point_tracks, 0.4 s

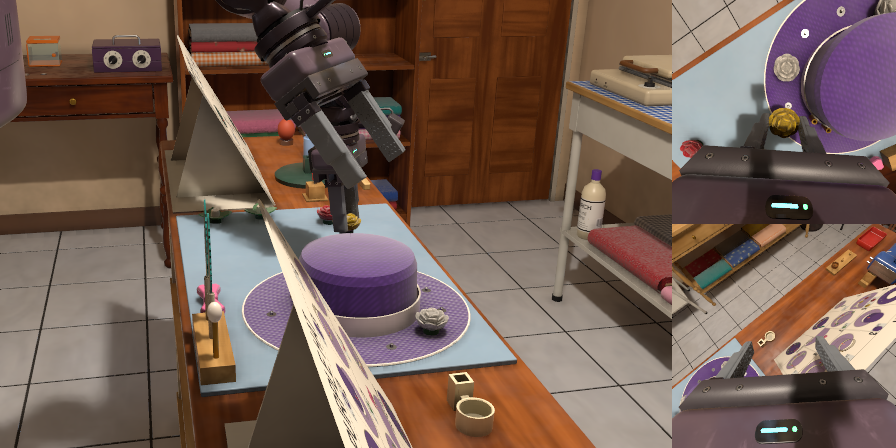R 35 -63 813, 56 83 2, -43 32 -85, 89. L 16 -8 1280, 10 95 31, -36 32 -88, 41. Base. Camera 546, 2 -93 -36
0: (300.8, 55.7, 0.810)
1: (391.6, 144.9, 0.859)
2: (347.2, 173.1, 0.766)
10: (337.5, 141.3, 1.243)
11: (338.2, 224.2, 1.254)
12: (352.0, 211.6, 1.307)
base: (0.000, 0.000, 0.000)

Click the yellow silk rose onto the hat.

0: (300.7, 55.7, 0.810)
1: (391.5, 144.8, 0.859)
2: (347.0, 173.1, 0.766)
10: (398.0, 148.6, 1.227)
11: (404.2, 230.9, 1.244)
12: (406.8, 219.1, 1.291)
